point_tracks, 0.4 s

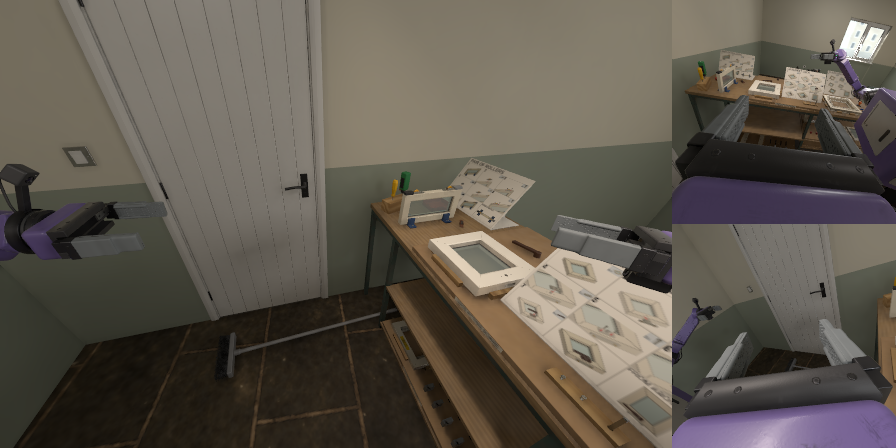R 361 11 355, -73 -30 61, 68 -20 71, 94. L -325 0 384, 96 -8 26, 26 53 -81, 94. Base. Head 2 32. Camera 1521, 0 -85 -53
0: (692.9, 261.2, 0.281)
1: (565.0, 239.2, 0.314)
2: (562.0, 223.0, 0.395)
10: (55.2, 229.0, 0.353)
11: (128.9, 243.0, 0.338)
12: (157.8, 207.3, 0.430)
base: (0.000, 0.000, 0.000)
head: (0.028, 0.562)

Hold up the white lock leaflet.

0: (693.3, 261.3, 0.281)
1: (565.5, 239.3, 0.314)
2: (562.4, 223.1, 0.395)
10: (55.5, 228.9, 0.353)
11: (129.5, 242.9, 0.338)
12: (158.1, 207.2, 0.430)
base: (0.109, -0.013, -0.252)
